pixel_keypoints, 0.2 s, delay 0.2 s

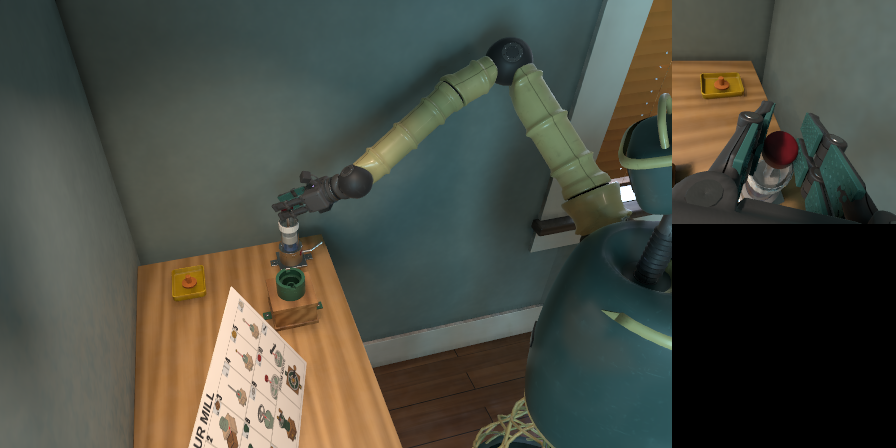R -140 -49 1471, -82 25 52, 28 -61 74, 32. Base. Camera 1099, 0 -77 -64

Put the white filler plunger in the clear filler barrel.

R483453498444484493454460505 B500500500
